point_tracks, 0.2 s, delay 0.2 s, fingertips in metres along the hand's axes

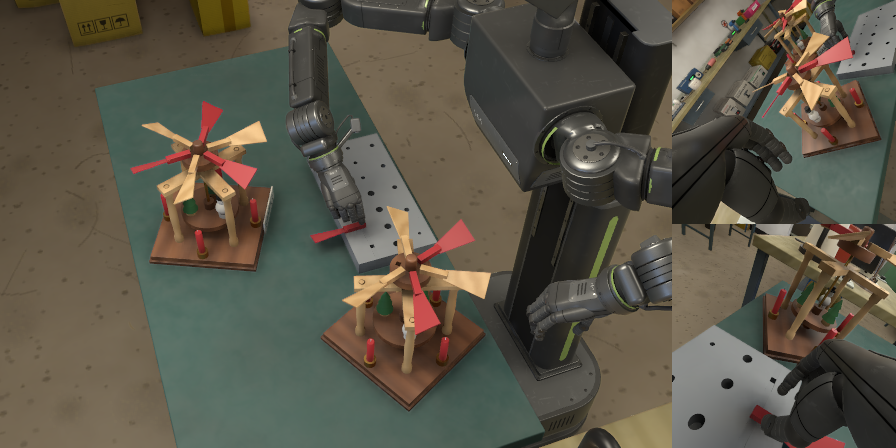R 42 -20 1551, 26 57 78, 32 71 -63, 13, tips 13 22 104, 12 57 105, 6 36 62, -9 34 56, -18 33 50. L 320 143 1156, 1 66 76, 96 20 -19, 36, tips 12 -15 104, 18 -63 105, 3 -64 105, -10 -64 102, -23 -66 92. Base. Camera 1233, -1 -66 -75
0: (340.7, 173.9, 1.457)
1: (353.9, 206.5, 1.561)
2: (359.7, 218.5, 1.541)
3 thumb: (0.013, 0.022, 0.104)
4 index: (0.012, 0.057, 0.105)
5 middle: (0.006, 0.036, 0.062)
6 ring: (-0.009, 0.034, 0.056)
7 little: (-0.018, 0.033, 0.050)
10: (577.3, 271.9, 1.065)
11: (579.3, 327.6, 1.150)
12: (539.6, 318.8, 1.161)
13 thumb: (0.012, -0.015, 0.104)
14 index: (0.018, -0.063, 0.105)
15 middle: (0.003, -0.064, 0.105)
16 ring: (-0.010, -0.064, 0.102)
17 little: (-0.023, -0.066, 0.092)
base: (0.000, 0.000, 0.000)

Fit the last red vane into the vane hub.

0: (343.1, 180.3, 1.473)
1: (356.3, 212.7, 1.576)
2: (361.5, 223.5, 1.558)
3 thumb: (0.012, 0.025, 0.104)
4 index: (0.012, 0.054, 0.105)
10: (577.1, 272.0, 1.065)
11: (579.1, 327.7, 1.150)
12: (539.4, 318.9, 1.161)
16 ring: (-0.010, -0.065, 0.102)
